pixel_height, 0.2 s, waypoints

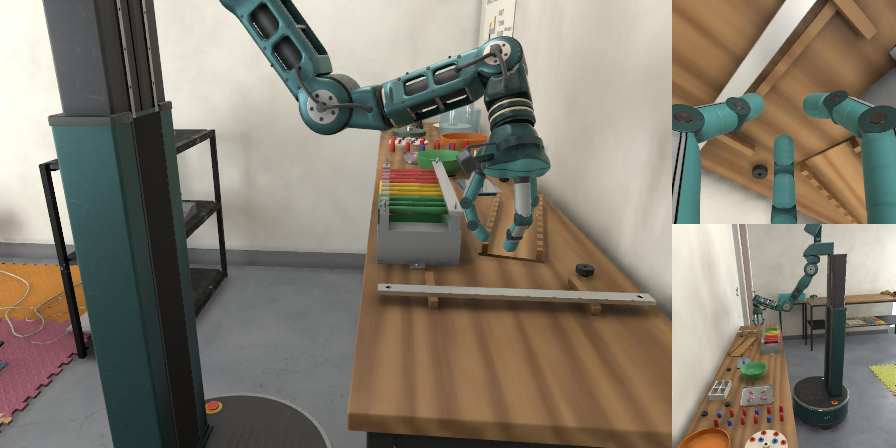R 241 261 692, 0 100 1, -7 -1 100, 37, tips 0 -27 152, 23 13 152, -23 13 153. Base. Camera 355, 0 33 94, 100 1 0

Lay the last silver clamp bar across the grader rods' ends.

R510250080500516500499t500499501i500500500m500500500 B500500500
